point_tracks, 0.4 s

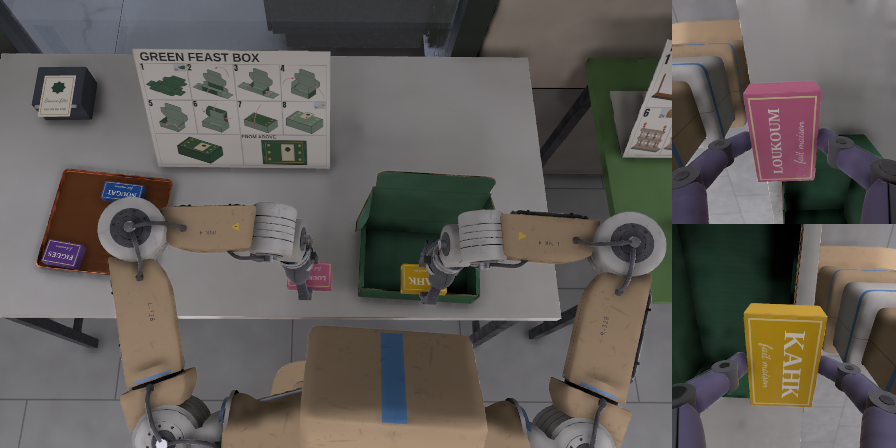R 178 110 1174, -15 33 93, -4 94 -34, 52, tips 0 -35 146, 0 33 146. L -55 103 1174, 14 34 93, 3 -94 34, 49, tips 0 33 146, 0 -32 146. Base. Camera 1297, 1 -34 -94
0: (441.9, 261.5, 1.062)
1: (422.8, 260.4, 1.186)
2: (423.4, 295.0, 1.162)
3: (0.000, -0.035, 0.146)
4: (0.000, 0.033, 0.146)
10: (296.4, 256.7, 1.063)
11: (308.9, 257.2, 1.186)
12: (307.2, 290.4, 1.162)
13: (0.000, 0.033, 0.146)
14: (0.000, -0.032, 0.146)
base: (0.000, 0.000, 0.000)

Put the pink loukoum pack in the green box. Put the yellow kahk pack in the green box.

0: (443.3, 262.0, 1.062)
1: (423.9, 264.1, 1.183)
2: (424.4, 291.9, 1.164)
3: (0.000, -0.025, 0.144)
4: (0.000, 0.018, 0.143)
10: (297.6, 257.1, 1.061)
11: (309.6, 261.0, 1.182)
12: (308.4, 287.2, 1.164)
13: (0.000, 0.023, 0.144)
14: (0.000, -0.018, 0.143)
base: (-0.006, -0.092, -0.021)
